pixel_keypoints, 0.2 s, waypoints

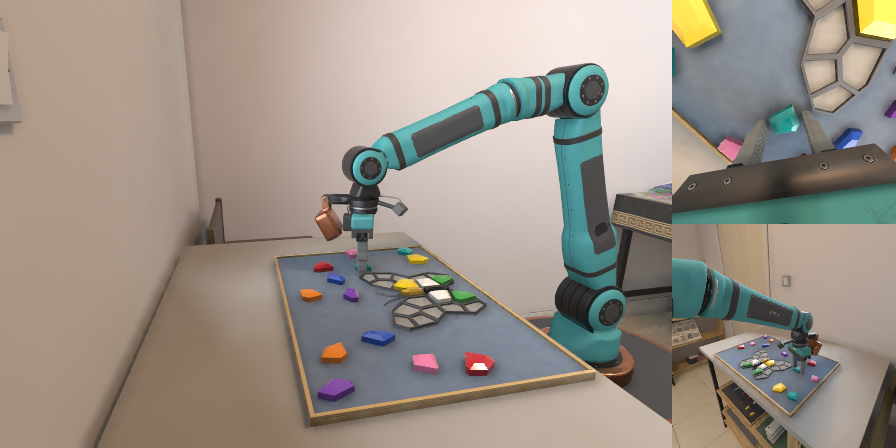R 62 88 945, 0 97 26, -10 26 -96, 49. Camera 355, 0 -97 -26

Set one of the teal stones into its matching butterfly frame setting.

R526480500526552476525557525
